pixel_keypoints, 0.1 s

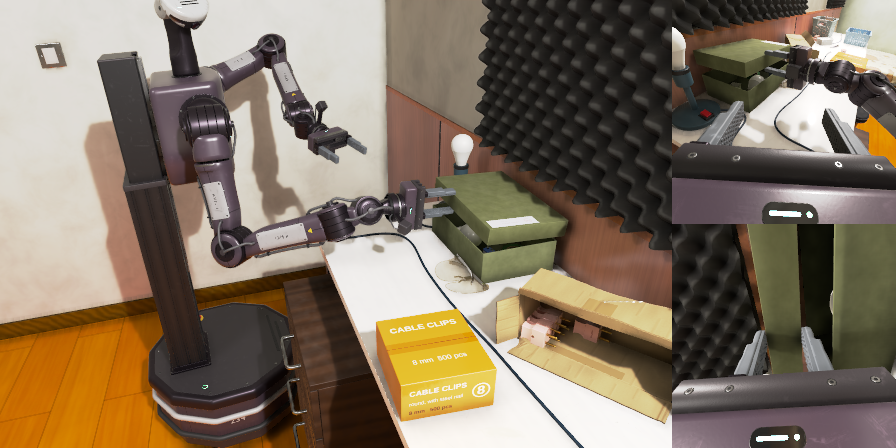R 272 -55 1198, 97 -11 20, 0 87 49, 39. L 36 -194 1370, 63 49 -60, -78 33 -54, 90. Camera 1388, -7 -89 -45

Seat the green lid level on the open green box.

R564473501611451502609480499 L486369500
